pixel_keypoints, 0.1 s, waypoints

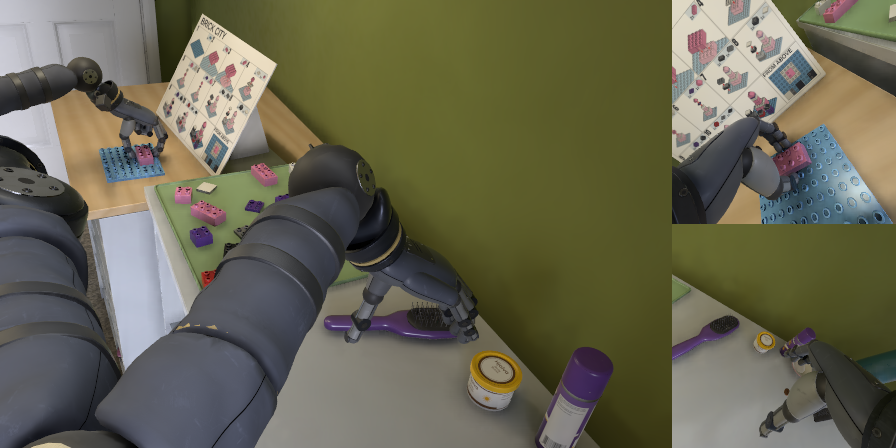R 76 112 637, -8 82 56, 96 -9 28, 96, tips 15 -12 123, 21 106 124, 4 106 125, -13 107 122, -28 104 102. L -458 -173 1382, -8 82 56, -88 20 -42, 39, tips 15 -19 124, 23 -72 125, 6 -73 125, -10 -42 59, -22 -41 53. Base. Camera 1492, 9 -83 -56

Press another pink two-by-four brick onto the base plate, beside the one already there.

R585519501 L304315494295389494324382496t500499500i500499500m500500501r500501505l500501502 B500500500
